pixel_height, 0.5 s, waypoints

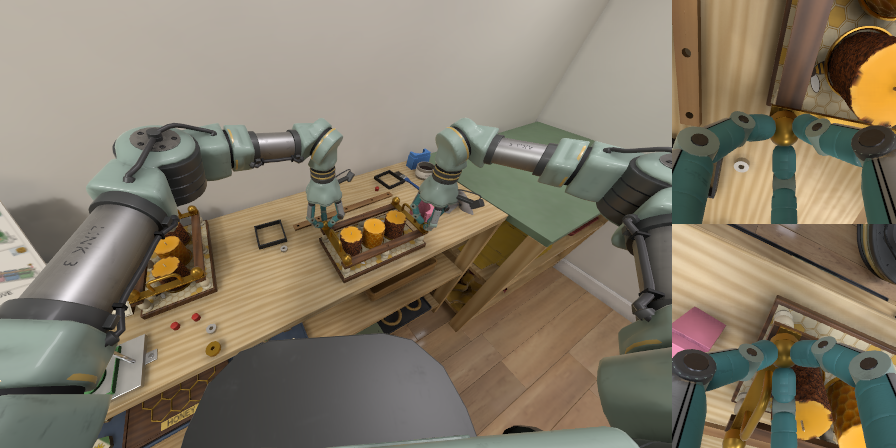R 257 451 453, 0 100 0, -93 0 -36, 12, tips 0 -14 145, 12 7 145, -12 7 145. L -32 453 460, 0 100 0, 93 0 -36, 15, tips 0 16 147, 13 -8 146, -14 -8 146. Base. Head -4 45. Camera 553, 0 71 70, 100 0 0

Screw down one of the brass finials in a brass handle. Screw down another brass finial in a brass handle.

R426222100500633500489t500502499i498499499m503496498 L324220100500632500486t500495497i496505497m504501498 B500500500
